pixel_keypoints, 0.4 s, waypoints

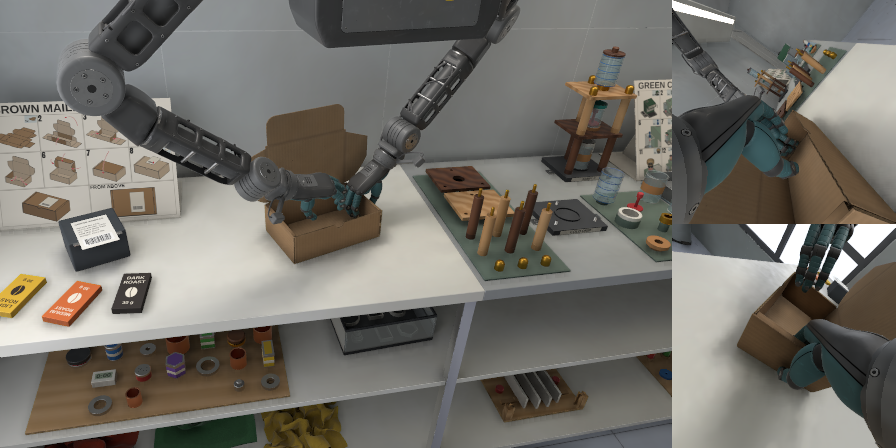R 72 -26 1390, -5 83 55, -85 25 -46, 4, tips 15 45 121, 21 64 124, 4 65 124, -12 66 121. L -23 -32 1251, 18 46 87, -90 42 -4, 50, tips 15 -14 125, 21 -79 126, 4 -79 125, -13 -80 122. Base. Camera 762, 5 -83 -55

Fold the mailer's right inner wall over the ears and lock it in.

R530422500530483499524485501t503514494i499487496m501494498r500497500 L489419501486473499514458496t500500500i500500500m500500500r500500500 B500500500
